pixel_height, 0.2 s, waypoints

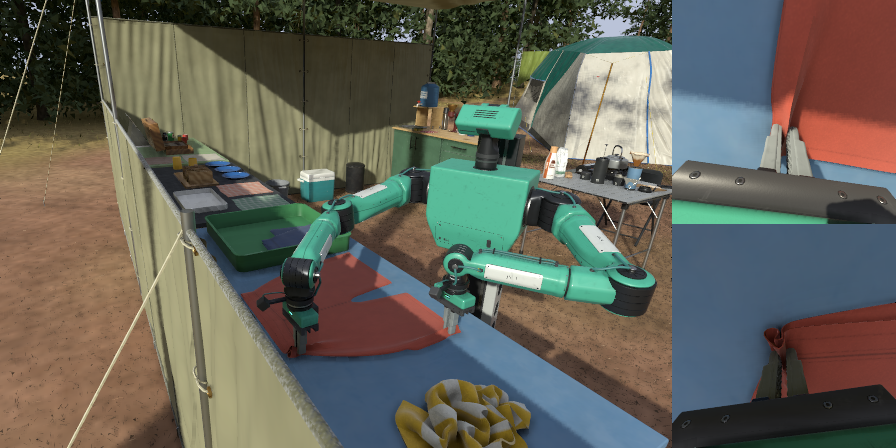R -72 654 868, 1 100 -2, -51 2 86, 7. L 336 655 972, 1 100 0, -50 1 86, 7. Base. Camera 670, 1 34 94, 100 -3 0

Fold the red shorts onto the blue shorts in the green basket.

R298347012501500500501 L448328012500500500501 B500500500
